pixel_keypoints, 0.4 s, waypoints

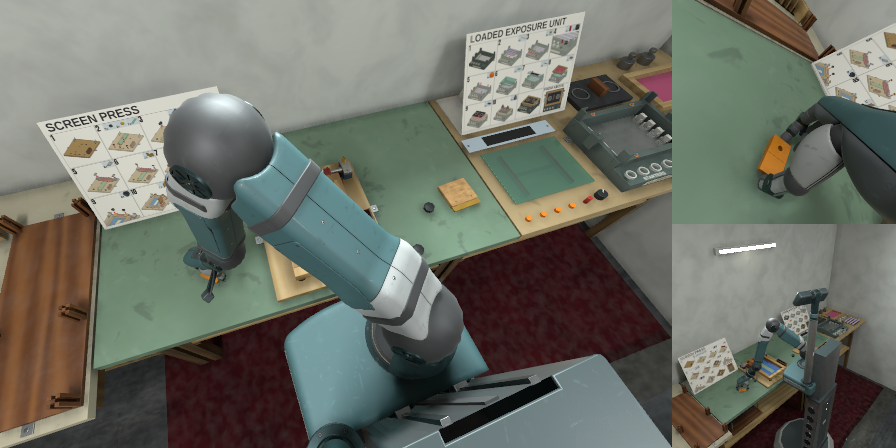R -326 127 814, 0 51 86, -90 -37 22, 35, tips 15 12 125, 15 80 126, 6 44 74. Base. Camera 766, 0 -50 -87

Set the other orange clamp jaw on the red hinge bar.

R356542500380576502369567498t500508499i500491499m500500497 B500500500
